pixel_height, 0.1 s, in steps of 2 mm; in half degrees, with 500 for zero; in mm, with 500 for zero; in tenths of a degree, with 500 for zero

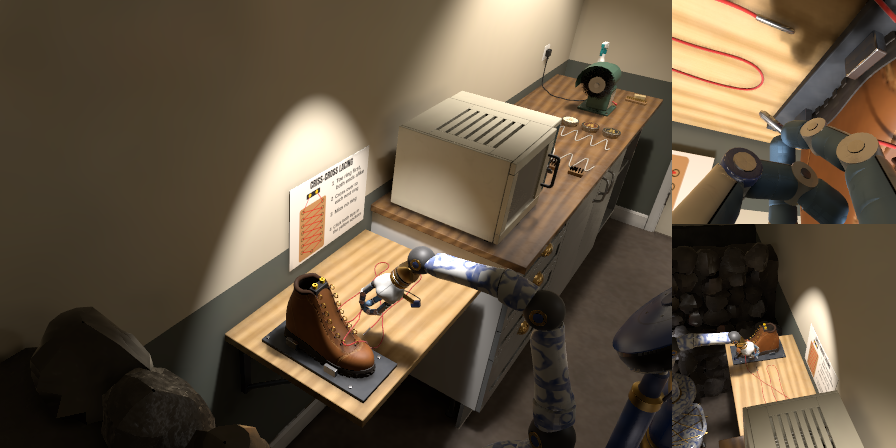R 143 1123 1302, -50 84 21, -63 -18 -75, 12, tips 0 28 102, 4 4 146, -7 3 146. Base. Camera 2038, 3 54 84, 100 -5 0

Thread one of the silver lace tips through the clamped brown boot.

R366307458478541501488t500500500i492498496m509499496 B500500500
